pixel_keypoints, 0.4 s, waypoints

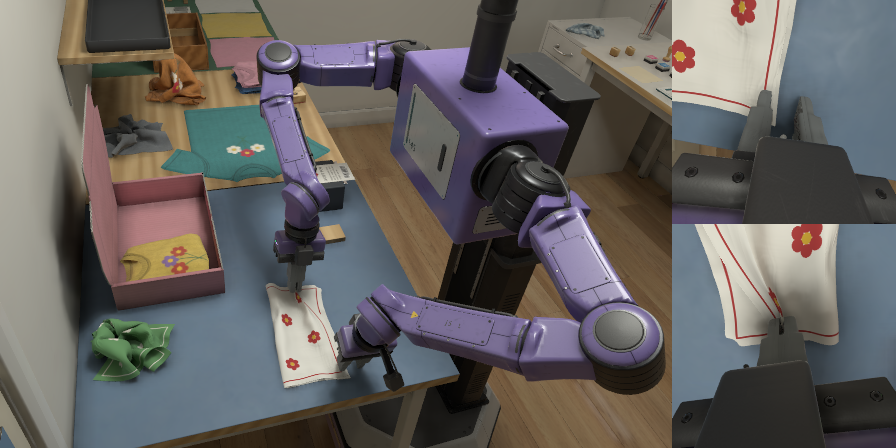R -87 127 1185, -14 86 49, -94 5 -34, 3. L 28 257 1056, -24 55 80, 94 -6 33, 25. Base. Camera 896, 7 -76 -64

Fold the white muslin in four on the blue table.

R466513498462585496455586497 L532664501525699500503704500 B500500500
